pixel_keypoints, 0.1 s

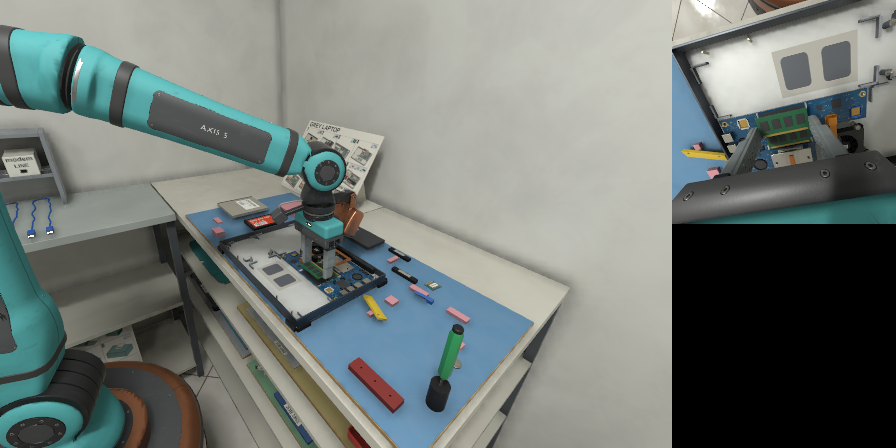R -43 90 679, -5 90 43, -64 -36 67, 67. Camera 431, 5 -90 -43

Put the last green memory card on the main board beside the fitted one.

R482487502491572505470548498
